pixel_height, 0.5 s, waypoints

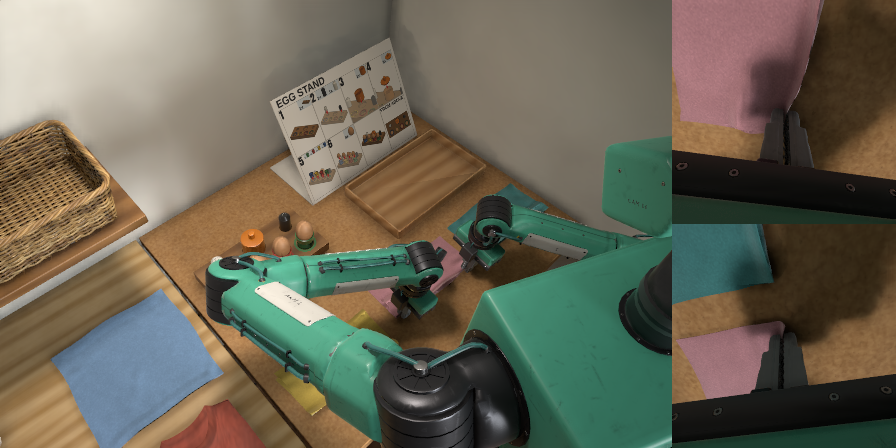R 332 1056 703, -5 100 6, 61 7 -79, 2. L 164 1056 577, -5 100 4, 61 6 -79, 3. Base. Camera 1070, 1 79 62, 100 -1 0

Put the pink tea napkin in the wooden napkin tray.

R466257041506500506503 L402302039506500505497 B500500500
